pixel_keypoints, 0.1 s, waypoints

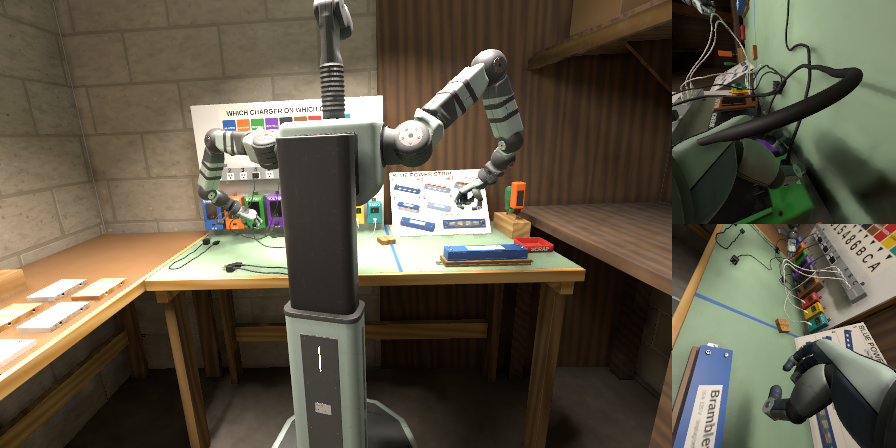R 455 -46 1166, 5 97 25, -74 -14 66, 14, tips 14 21 90, 14 58 91, 5 37 62, -9 33 55. L -373 13 1524, 6 63 78, -100 3 6, 24, tips 13 -21 104, 20 -57 105, 5 -58 105, -8 -34 54. Base. Camera 447, -5 -97 -25

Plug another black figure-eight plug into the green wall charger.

R632427500634479503627478497t500499500i500499500m500500500r500500499 L410477501413503500420503501t499497500i500502500m500503500r500500501 B500501500
